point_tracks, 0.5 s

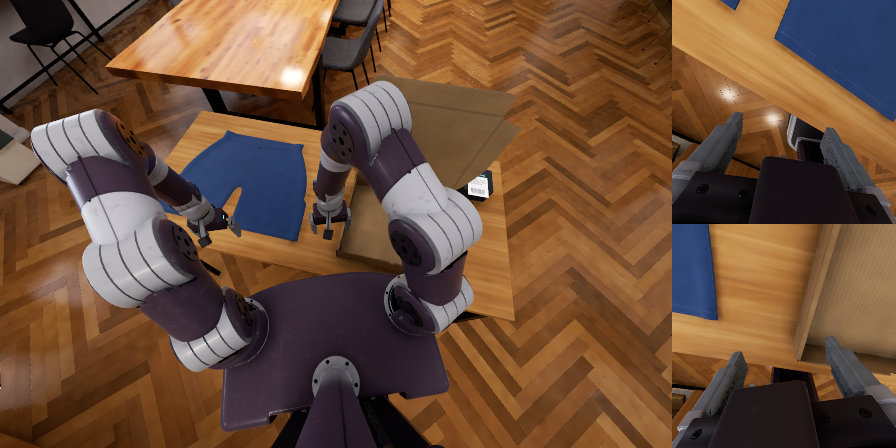R -17 10 779, 0 46 89, 99 -13 7, 94. L -375 34 783, 0 46 89, 99 -13 6, 94. Base. Camera 840, 0 -45 -89
0: (328.9, 207.3, 0.672)
1: (312.4, 228.4, 0.775)
2: (346.9, 223.9, 0.783)
10: (203.3, 215.6, 0.676)
11: (238.8, 230.9, 0.787)
12: (203.5, 235.4, 0.779)
base: (0.000, 0.000, 0.000)

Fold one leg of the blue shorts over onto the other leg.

0: (328.5, 207.3, 0.672)
1: (312.2, 228.3, 0.775)
2: (346.6, 223.8, 0.783)
10: (203.0, 215.6, 0.676)
11: (238.6, 230.9, 0.787)
12: (203.4, 235.4, 0.780)
base: (0.064, 0.104, 0.017)
